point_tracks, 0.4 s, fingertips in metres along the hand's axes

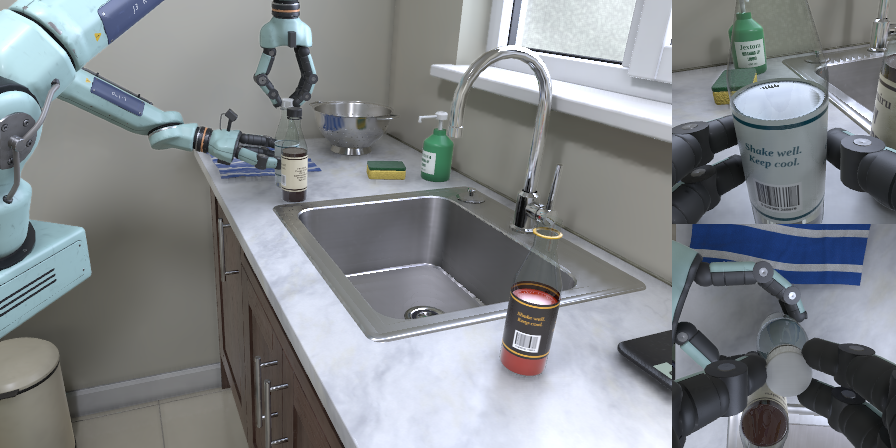R -114 -286 1257, -4 88 48, 92 -15 35, 20, tips 0 -22 175, 15 21 177, -15 20 177. L -123 -155 1314, 96 22 15, 6 39 -92, 49, tips 0 36 176, 15 -35 177, -15 -36 178. Camera 1335, 3 -92 -39
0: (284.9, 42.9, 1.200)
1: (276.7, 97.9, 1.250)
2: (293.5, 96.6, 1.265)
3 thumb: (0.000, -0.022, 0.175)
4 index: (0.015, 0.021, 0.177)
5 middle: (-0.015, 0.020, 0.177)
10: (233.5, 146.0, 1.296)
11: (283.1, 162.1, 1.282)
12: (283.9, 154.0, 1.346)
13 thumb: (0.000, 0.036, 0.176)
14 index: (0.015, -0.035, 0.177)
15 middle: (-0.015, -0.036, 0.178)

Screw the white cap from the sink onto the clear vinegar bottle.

0: (282.6, 47.2, 1.206)
1: (280.1, 101.2, 1.264)
2: (290.7, 101.6, 1.260)
3 thumb: (0.000, 0.003, 0.164)
4 index: (0.015, 0.001, 0.170)
5 middle: (-0.015, 0.002, 0.170)
10: (233.7, 146.4, 1.297)
11: (283.4, 161.6, 1.290)
12: (284.0, 155.3, 1.339)
13 thumb: (0.000, 0.024, 0.173)
14 index: (0.015, -0.027, 0.176)
15 middle: (-0.015, -0.026, 0.176)
